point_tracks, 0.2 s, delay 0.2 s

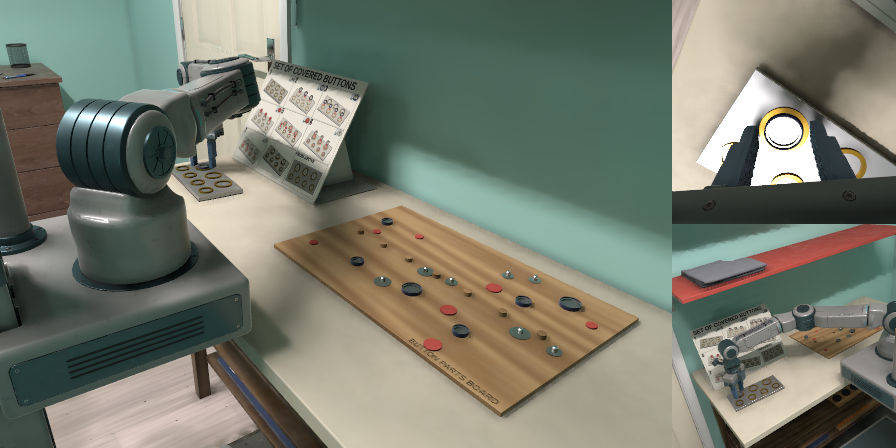R -351 -164 1402, -2 90 43, 95 15 -27, 44. Base. Camera 484, 2 -90 -43
0: (197.9, 116.3, 1.350)
1: (191.6, 159.7, 1.411)
2: (213.1, 162.5, 1.394)
base: (0.000, 0.000, 0.000)

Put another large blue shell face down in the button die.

0: (197.8, 111.8, 1.344)
1: (191.4, 155.6, 1.404)
2: (213.0, 158.4, 1.387)
